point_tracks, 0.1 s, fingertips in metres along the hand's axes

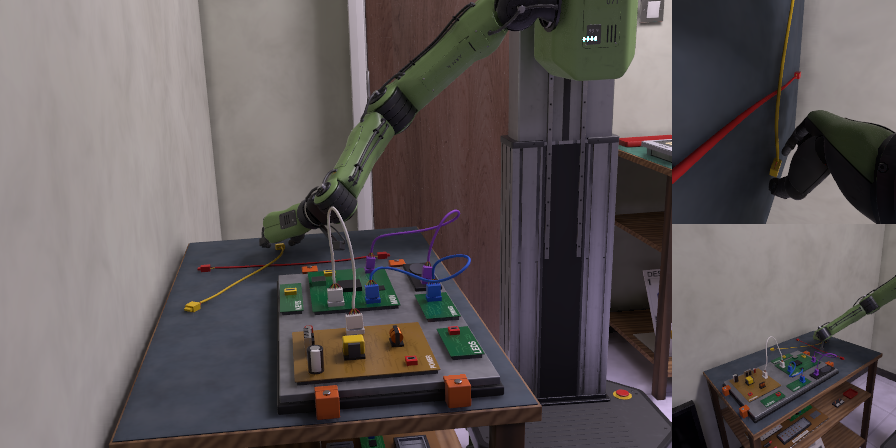R -124 42 1619, -12 31 94, -98 10 -16, 23, tips 16 20 124, 15 73 125, 6 44 74, -10 40 66. Base. Camera 1271, -5 -96 -27
0: (281.7, 225.2, 1.506)
1: (288.5, 241.0, 1.622)
2: (269.2, 243.0, 1.615)
3 thumb: (0.016, 0.020, 0.124)
4 index: (0.015, 0.073, 0.125)
5 middle: (0.006, 0.044, 0.074)
6 ring: (-0.010, 0.040, 0.066)
base: (0.000, 0.000, 0.000)

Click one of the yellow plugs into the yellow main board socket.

0: (281.8, 227.2, 1.511)
1: (288.5, 242.9, 1.627)
2: (269.3, 244.9, 1.620)
3 thumb: (0.015, 0.021, 0.124)
